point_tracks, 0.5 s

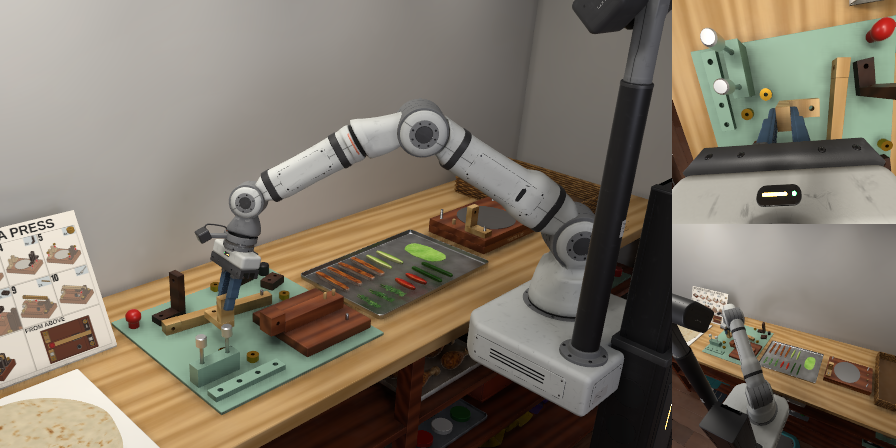R -230 162 1564, -24 94 22, -64 -33 70, 18. Base. Camera 890, 4 -92 -40
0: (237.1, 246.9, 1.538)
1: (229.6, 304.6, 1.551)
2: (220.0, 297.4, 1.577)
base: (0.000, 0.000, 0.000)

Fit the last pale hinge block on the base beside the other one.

0: (289.9, 223.3, 1.636)
1: (280.4, 276.2, 1.656)
2: (275.0, 272.8, 1.670)
